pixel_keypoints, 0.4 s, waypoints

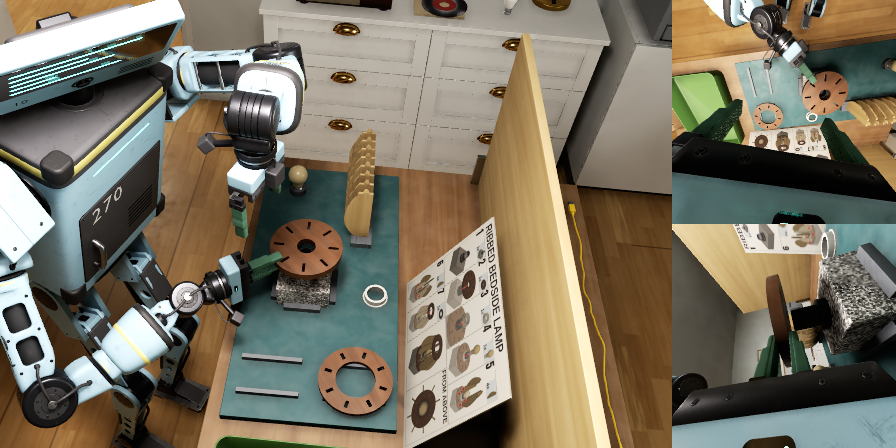R -129 80 1441, 86 -36 37, -4 66 75, 16. L -137 -29 1181, -5 67 74, 42 -66 62, 110. Base. Camera 1282, 5 -67 -74

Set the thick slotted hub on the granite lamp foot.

R389591504440554508440562500 B500500500
